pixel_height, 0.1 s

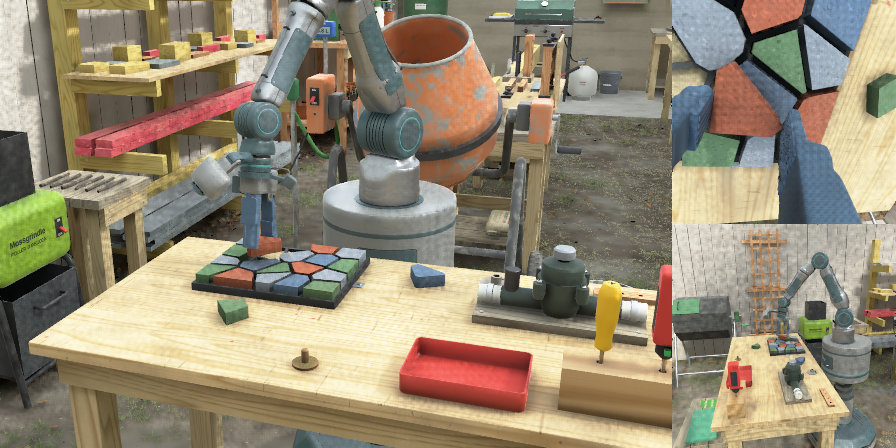R -176 540 1453, -7 98 -19, -39 -20 -90, 62. Base. Camera 625, 0 33 95, 100 1 0

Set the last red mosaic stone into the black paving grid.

R244239079501522501490 B500500500
